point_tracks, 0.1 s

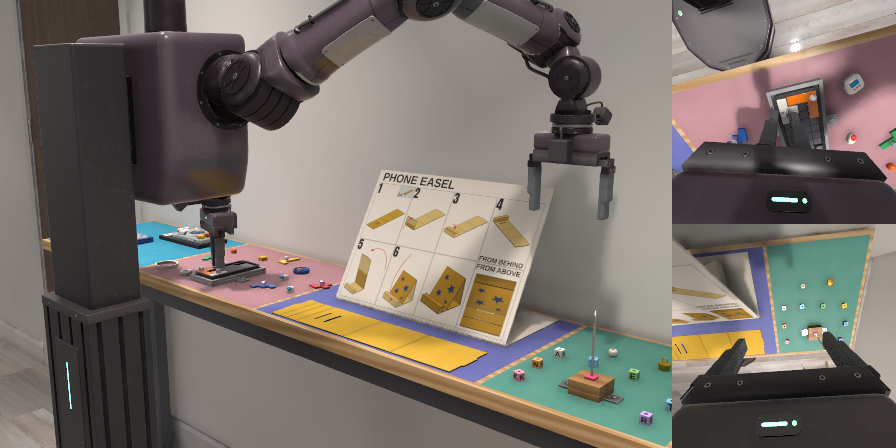R 379 -27 1216, 1 98 20, 71 14 -69, 110. L -274 87 1728, 1 98 20, -45 -18 88, 16. Base. Camera 1285, -1 -98 -20
0: (570.8, 132.5, 1.191)
1: (531.3, 201.6, 1.261)
2: (605.0, 211.3, 1.171)
10: (215.0, 209.8, 1.704)
11: (214.8, 259.0, 1.744)
12: (219.6, 262.4, 1.713)
base: (0.000, 0.000, 0.000)

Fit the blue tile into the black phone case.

0: (570.8, 132.5, 1.191)
1: (531.3, 201.6, 1.260)
2: (605.0, 211.3, 1.171)
10: (218.7, 202.1, 1.696)
11: (219.2, 250.8, 1.744)
12: (222.3, 255.8, 1.697)
